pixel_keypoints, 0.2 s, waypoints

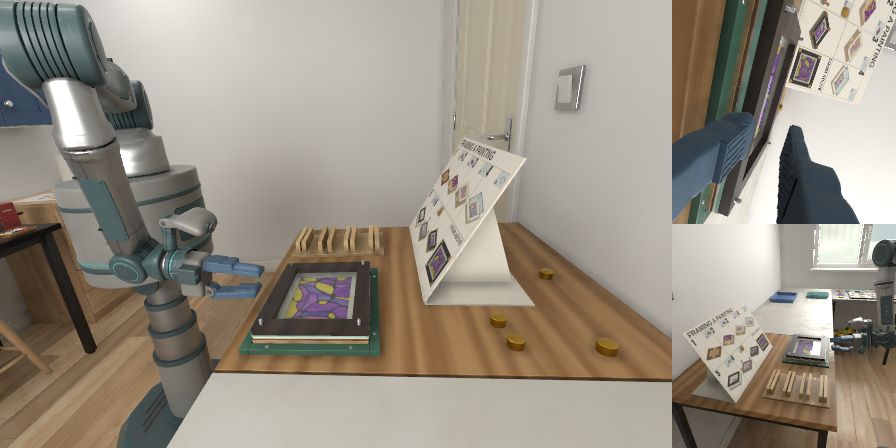R -156 97 625, 99 10 -10, 6 -94 -34, 26. Base. Camera 352, -8 -94 -32

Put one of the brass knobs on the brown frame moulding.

R351554496409579496409548496 B500500500
